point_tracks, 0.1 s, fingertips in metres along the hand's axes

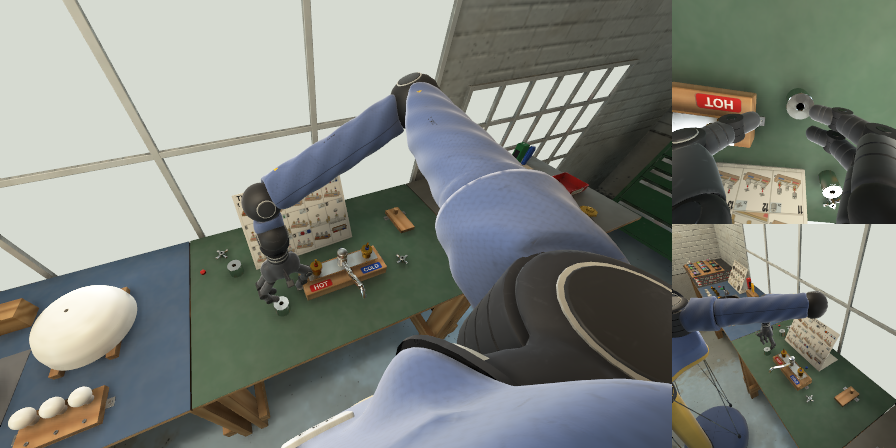R -158 212 827, 0 70 72, -89 32 -31, 60, tips 0 -42 168, 15 41 169, -15 41 169. Base. Camera 848, 0 -70 -71
0: (280.3, 267.4, 0.741)
1: (297.7, 283.9, 0.840)
2: (274.1, 293.8, 0.815)
3 thumb: (0.000, -0.042, 0.168)
4 index: (0.015, 0.041, 0.169)
5 middle: (-0.015, 0.041, 0.169)
base: (0.000, 0.000, 0.000)

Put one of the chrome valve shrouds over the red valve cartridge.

0: (272.4, 272.7, 0.756)
1: (289.3, 286.9, 0.858)
2: (267.3, 299.7, 0.826)
5 middle: (-0.015, 0.040, 0.169)
